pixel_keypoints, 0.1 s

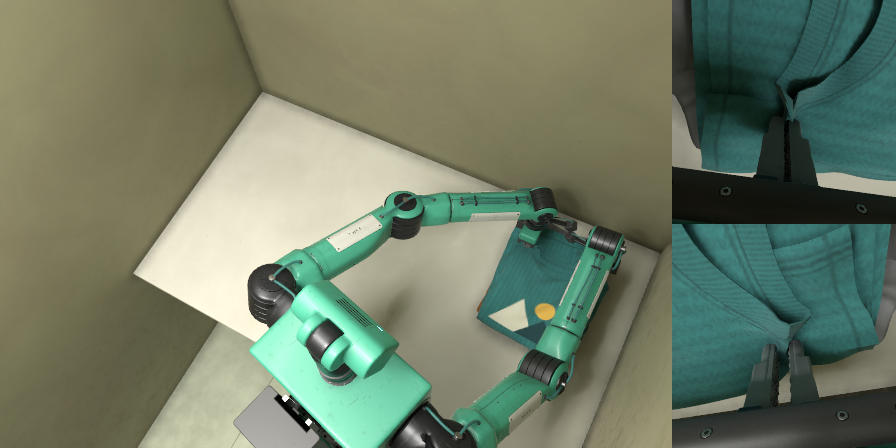R 729 144 1762, 27 47 84, 49 -82 30, 10. L 555 53 1829, 9 50 86, -51 77 -39, 2. Base. Camera 1792, -13 -43 -89

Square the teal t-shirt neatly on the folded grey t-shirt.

R763548501756584500762567502 L697495501689528502690523500 B500500500
